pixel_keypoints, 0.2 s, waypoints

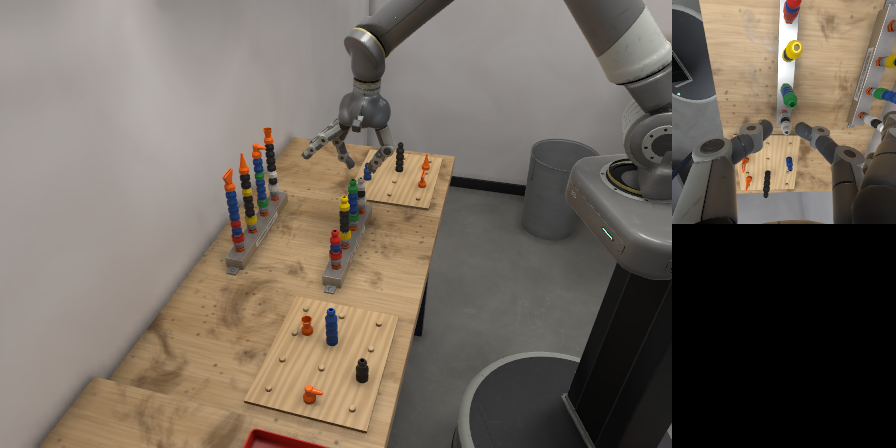R 59 -145 1268, -3 79 61, -96 -20 21, 30, tips 0 -27 176, 30 124 157, 0 25 178, -30 125 157. Base. Camera 840, -2 -80 -60

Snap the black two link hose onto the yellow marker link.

R527348462533422464515417464t500500500i500500500m500500500r500500500 B500500500
